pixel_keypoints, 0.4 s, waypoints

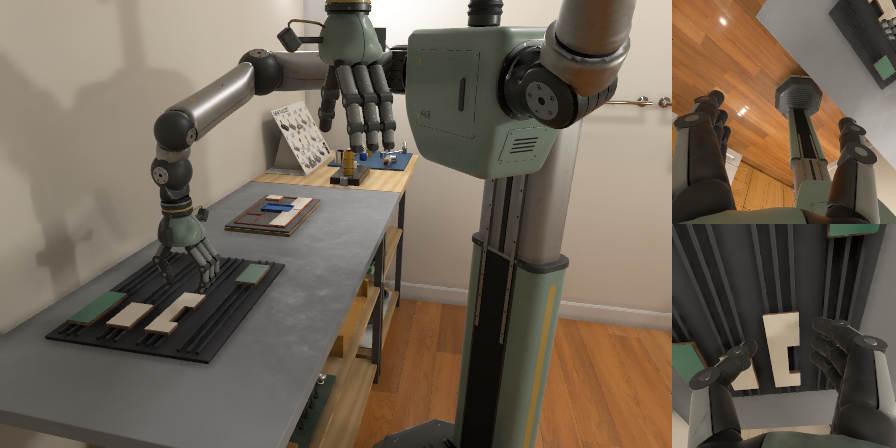R -309 117 1035, 3 94 35, 97 6 -23, 63, tips 0 -41 145, 23 40 147, 0 40 147, -23 40 147. L 15 -131 685, 0 94 35, -42 -32 85, 126, tips 0 76 145, 23 -74 147, 0 -74 147, -23 -74 147. Base. Camera 537, 0 -94 -35

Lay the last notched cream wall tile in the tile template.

R345502502333578502372584501t500500500m500501500r500500500 L511219500 B500500500
